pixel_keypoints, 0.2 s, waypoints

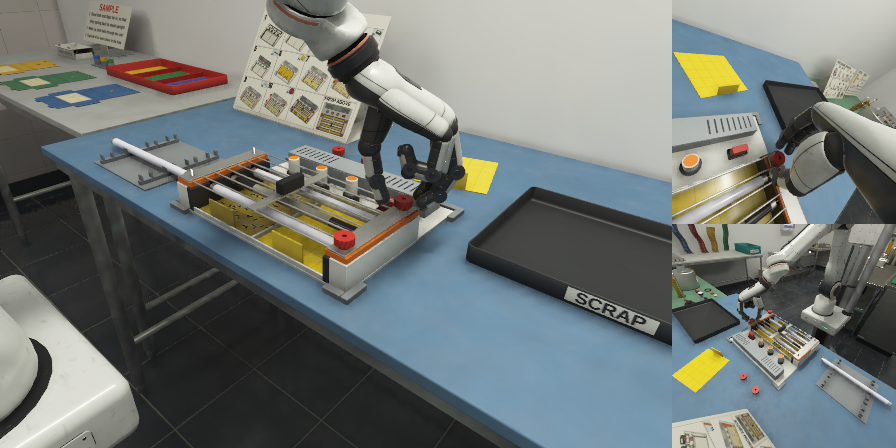R 97 -45 659, -3 86 50, 100 1 3, 35, tips 21 38 177, 33 94 178, 9 95 178, -14 57 94, -31 55 85. Base. Camera 380, 1 -86 -50

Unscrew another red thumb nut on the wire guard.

R574328502549447512583456488t500500500i500500500m500500500r500500500l500500500 B500500500
